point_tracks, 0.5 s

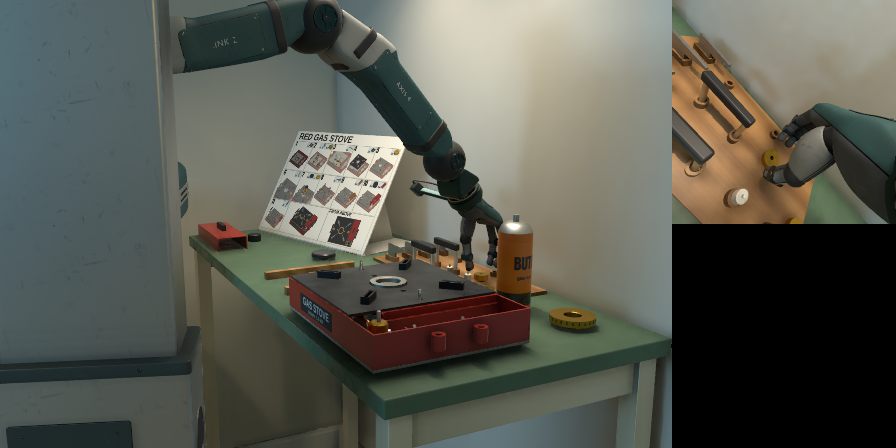R 284 73 1357, 1 98 19, 84 -12 53, 44, tips 15 17 124, 21 76 125, 4 76 125. Base. Camera 383, -1 -98 -19
0: (482.2, 199.7, 1.334)
1: (468.3, 262.9, 1.340)
2: (492.4, 258.2, 1.374)
3: (0.015, 0.017, 0.124)
4: (0.021, 0.076, 0.125)
5: (0.004, 0.076, 0.125)
base: (0.000, 0.000, 0.000)

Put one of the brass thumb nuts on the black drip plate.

0: (481.8, 212.0, 1.338)
1: (468.0, 275.0, 1.344)
2: (492.0, 270.0, 1.377)
